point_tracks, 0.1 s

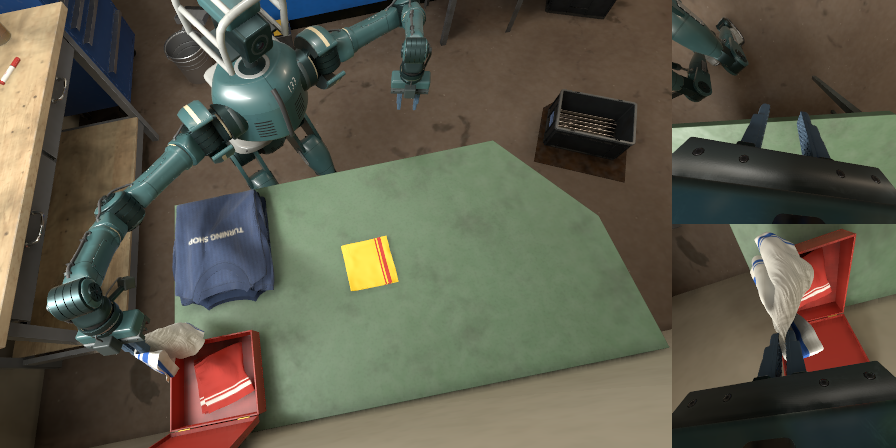R -423 272 743, 13 68 72, 99 -16 -2, 8. L 228 -383 1107, 9 38 92, 99 7 -12, 38. Base. Camera 1843, -8 -38 -92
0: (105.8, 322.2, 0.657)
1: (133.3, 349.7, 0.743)
2: (145.7, 347.7, 0.743)
10: (410.1, 75.2, 0.996)
11: (415.1, 104.4, 1.103)
12: (396.7, 103.9, 1.110)
base: (0.000, 0.000, 0.000)

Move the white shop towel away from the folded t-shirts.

0: (98.7, 311.8, 0.636)
1: (128.1, 342.1, 0.721)
2: (140.1, 340.0, 0.721)
